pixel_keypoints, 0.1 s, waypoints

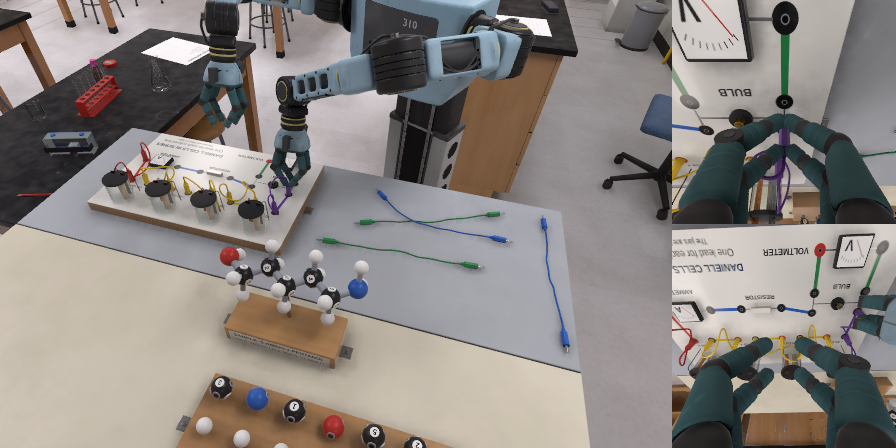R -271 -255 1015, -10 88 47, 95 23 -21, 21, tips 19 -19 131, 19 18 131, -19 19 131, -19 -19 131. L -116 -115 1070, -9 88 47, 96 21 -21, 0, tips 19 5 130, 19 -5 130, -19 -7 130, -19 9 131. Base. Camera 1585, 2 -71 -70

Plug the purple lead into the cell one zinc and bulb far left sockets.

R382270484380339507395347498t500499500i500501500m500501500r500499500 L456364497461433497447429501t500513501i500487501m500489501r500510501 B500500500
